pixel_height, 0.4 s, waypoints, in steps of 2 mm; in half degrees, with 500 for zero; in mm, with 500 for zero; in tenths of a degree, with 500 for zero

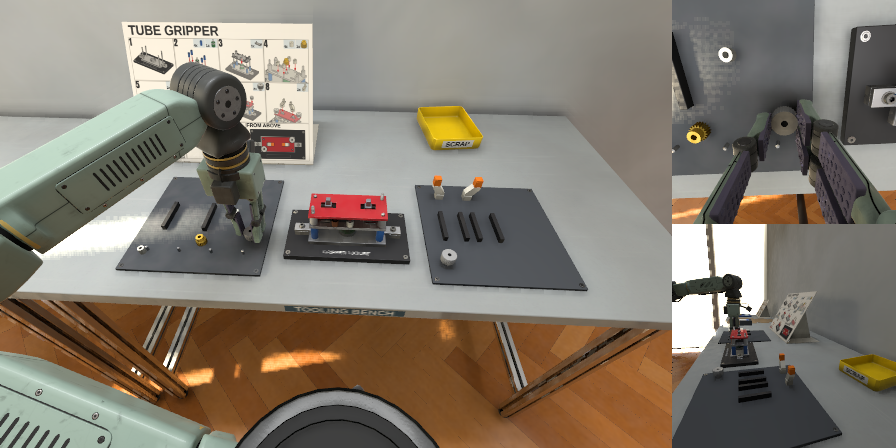R -160 427 390, 0 100 0, 99 0 -11, 24. Base. Camera 1319, 0 73 68, 100 0 0

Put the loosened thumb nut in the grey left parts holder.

R248226446500500500540 B500500500
